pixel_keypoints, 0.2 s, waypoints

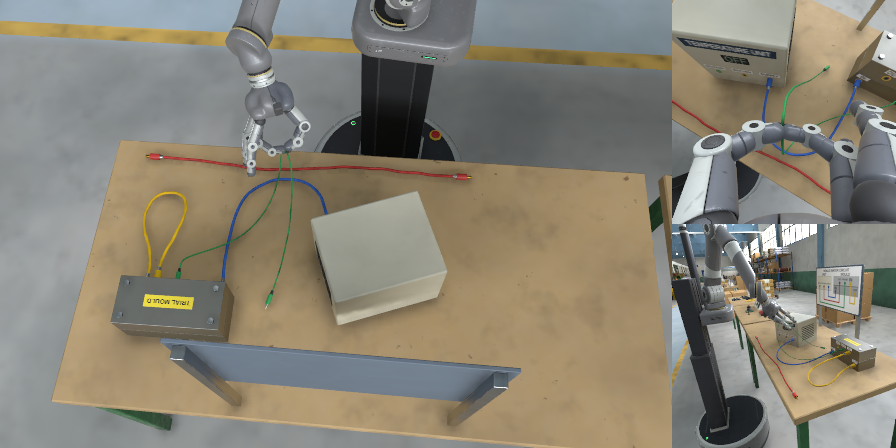R -122 -176 1510, 24 82 51, -93 35 -12, 0, tips 0 -12 158, 30 94 176, 0 7 160, -30 94 176. Base. Camera 2408, -3 -40 -91

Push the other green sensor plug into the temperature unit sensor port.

R434323500453389500445393500t500515490i500500500m500478483r500500500 B457500500
